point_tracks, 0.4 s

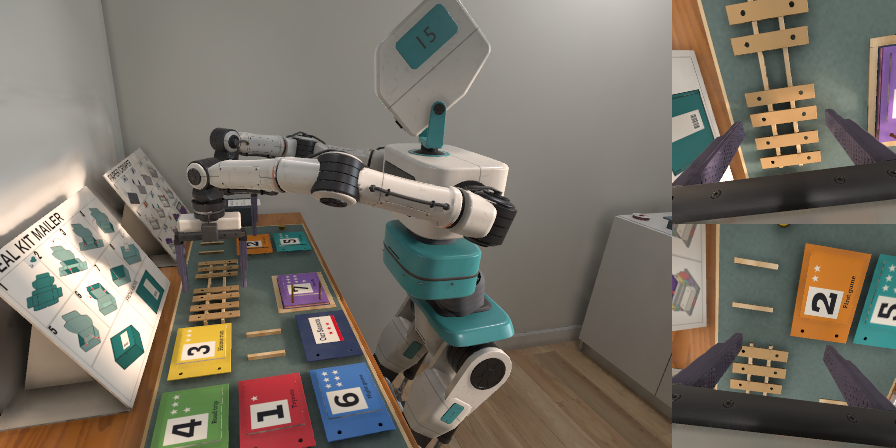R -298 24 1109, -3 94 35, 97 -5 24, 117. L -280 137 904, -3 94 35, 97 -5 24, 117. Base. Camera 505, 3 -94 -35
0: (227.6, 190.5, 1.068)
1: (205.0, 232.7, 1.093)
2: (254.8, 229.9, 1.126)
10: (210.3, 234.2, 0.862)
11: (244.5, 279.7, 0.920)
12: (182.8, 284.9, 0.888)
base: (0.000, 0.000, 0.000)

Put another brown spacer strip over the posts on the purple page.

0: (227.6, 190.5, 1.068)
1: (205.0, 232.8, 1.093)
2: (254.8, 229.9, 1.125)
10: (211.1, 243.5, 0.871)
11: (245.0, 288.0, 0.929)
12: (183.8, 293.5, 0.896)
